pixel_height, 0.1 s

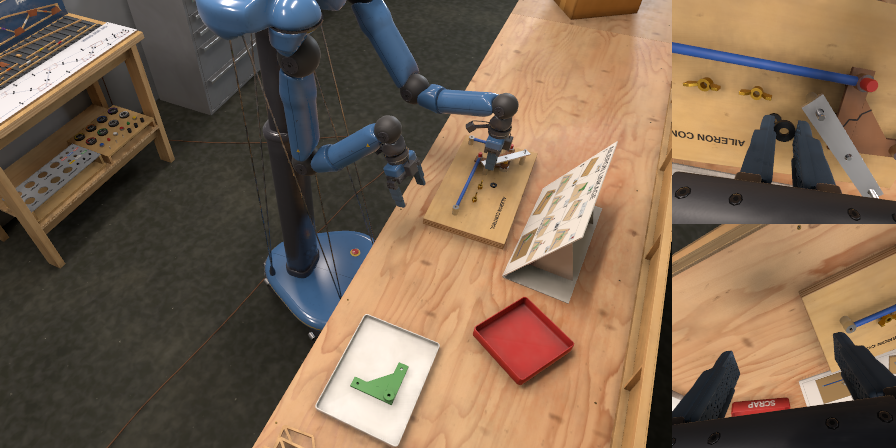R 182 1117 1129, 33 93 -14, 63 -10 77, 94. L 464 1174 1310, 0 100 0, 45 0 89, 21. Base. Camera 1286, -3 74 67, 100 3 0

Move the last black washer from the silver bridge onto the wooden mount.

R410191169 L490175084500501500494 B500500500
